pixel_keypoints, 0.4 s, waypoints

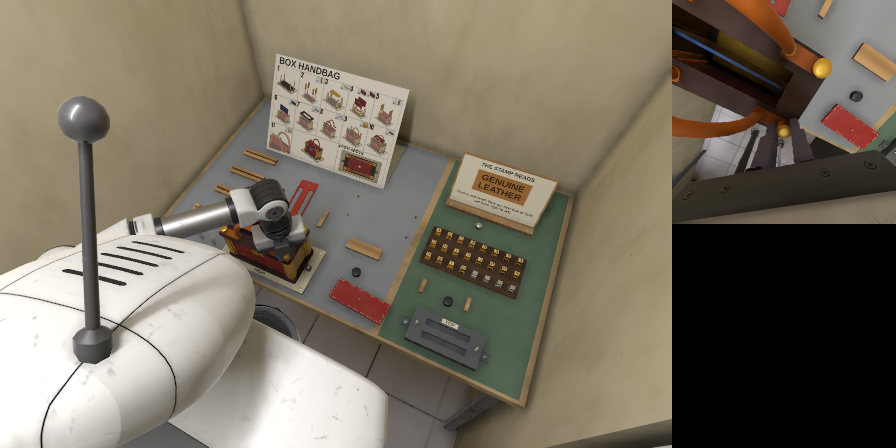R -121 74 988, 5 54 84, 97 -24 10, 19. Base. Camera 1007, -4 -54 -84

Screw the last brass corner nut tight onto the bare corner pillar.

R441505500446541505452547494 B500500500
